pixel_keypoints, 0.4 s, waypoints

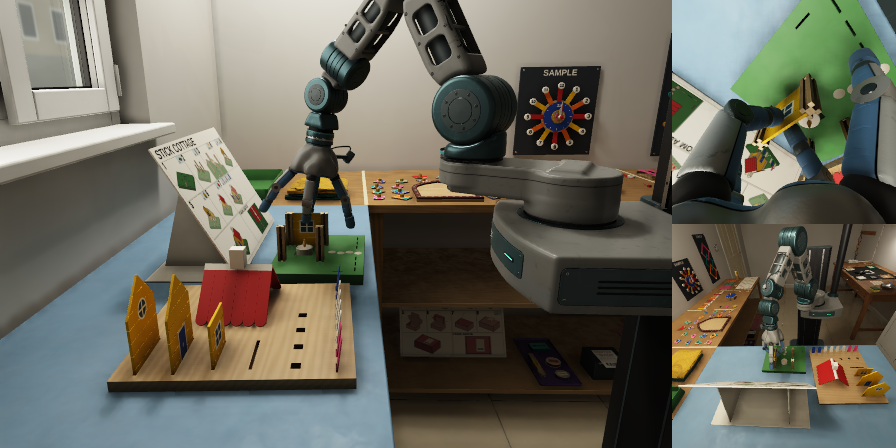R -64 -21 1075, -17 94 28, -7 27 -96, 8, tips 0 -14 156, 98 0 156, 0 13 157, -99 0 155. Base. Camera 382, -1 -96 -29

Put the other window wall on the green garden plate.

R479396496472472499470478493t500499501i522500486m500502501r478500486 B500500500
